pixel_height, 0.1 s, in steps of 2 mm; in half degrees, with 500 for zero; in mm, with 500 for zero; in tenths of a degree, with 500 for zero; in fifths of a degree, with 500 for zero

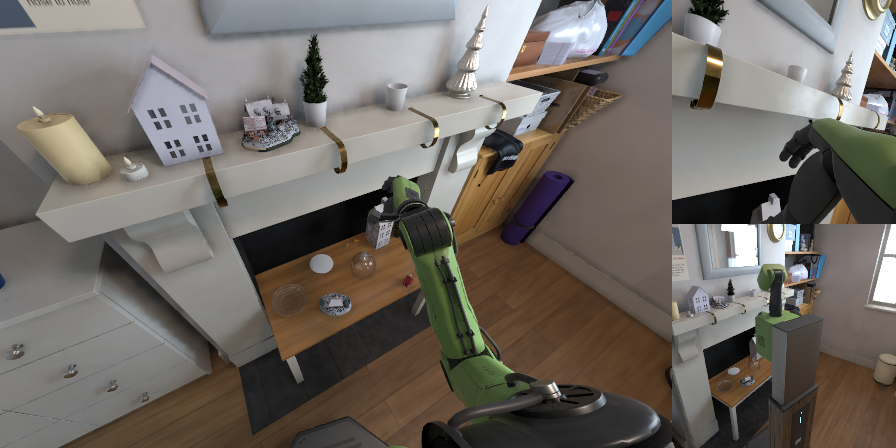R 122 389 470, -24 79 56, 33 -48 82, 70, tips 15 4 124, 24 89 125, 7 89 126, -10 40 66. Base. Head -14 45. Camera 999, 0 70 71, 100 0 0

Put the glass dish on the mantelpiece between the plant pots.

R374212289501491495499t500500500i500500500m500500500r500500500 B500500500 E500499
